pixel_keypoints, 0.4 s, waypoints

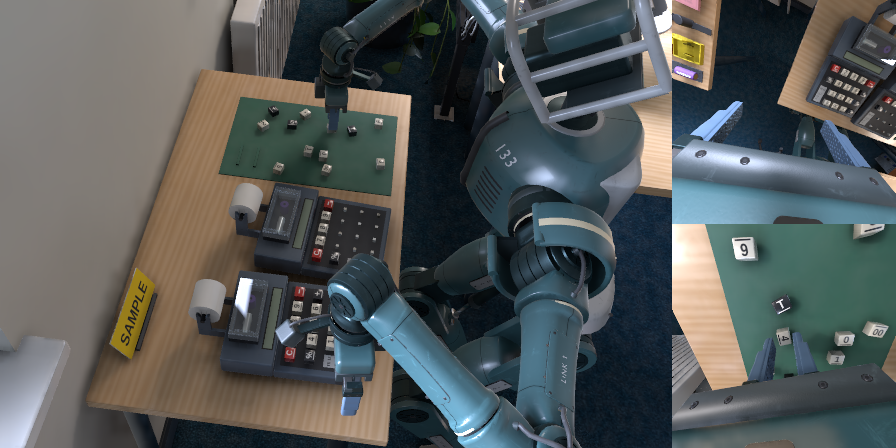R -7 -239 1617, -6 60 79, 6 80 -60, 25. L 15 199 982, -6 61 79, -4 -80 60, 110. Base. Camera 1963, 7 -61 -79

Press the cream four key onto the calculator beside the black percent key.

R499294510495346506495360512 L517648500 B500500500
